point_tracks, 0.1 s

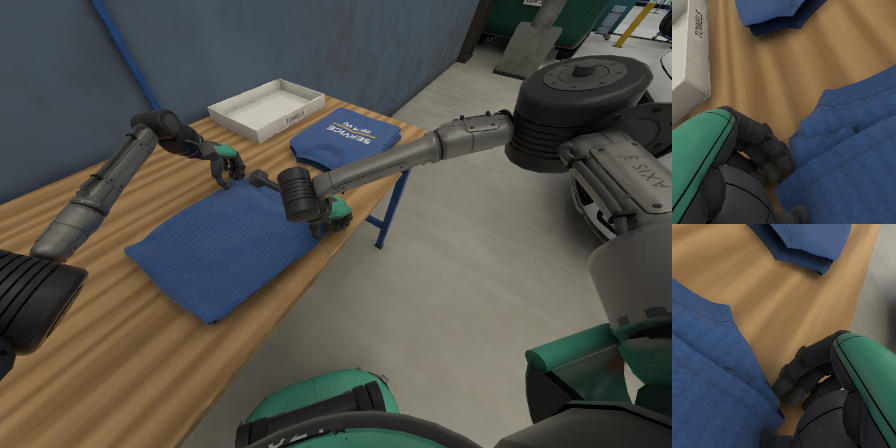R -31 13 542, -7 66 75, 50 -63 60, 29, tips 14 25 124, 21 70 125, 4 68 125, -13 68 121, -28 70 109. L -293 -121 633, -8 65 75, -47 64 -60, 29, tips 15 -25 124, 21 -69 125, 4 -68 125, -13 -68 122, -28 -70 109. Base. Head -15 42. Camera 448, 4 -62 -78
0: (324.1, 190.6, 0.452)
1: (316.7, 235.2, 0.527)
2: (327.4, 222.2, 0.556)
3: (0.014, 0.025, 0.124)
4: (0.021, 0.070, 0.125)
5: (0.004, 0.068, 0.125)
6: (-0.013, 0.068, 0.121)
7: (-0.028, 0.070, 0.109)
10: (217.9, 140.7, 0.542)
11: (224.7, 184.9, 0.618)
12: (237.7, 175.8, 0.647)
13: (0.015, -0.025, 0.124)
14: (0.021, -0.069, 0.125)
15: (0.004, -0.068, 0.125)
16: (-0.013, -0.068, 0.122)
17: (-0.028, -0.070, 0.109)
base: (0.000, 0.000, 0.000)
head: (-0.263, 0.734)

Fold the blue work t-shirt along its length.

0: (323.9, 191.5, 0.453)
1: (317.1, 235.0, 0.530)
2: (326.3, 223.9, 0.556)
3: (0.015, 0.028, 0.124)
4: (0.021, 0.067, 0.125)
5: (0.004, 0.063, 0.125)
6: (-0.013, 0.063, 0.121)
7: (-0.028, 0.065, 0.109)
10: (218.0, 141.6, 0.544)
11: (225.5, 185.1, 0.621)
12: (236.8, 177.4, 0.647)
13: (0.015, -0.028, 0.124)
14: (0.021, -0.065, 0.125)
15: (0.004, -0.063, 0.125)
16: (-0.013, -0.063, 0.122)
17: (-0.028, -0.065, 0.109)
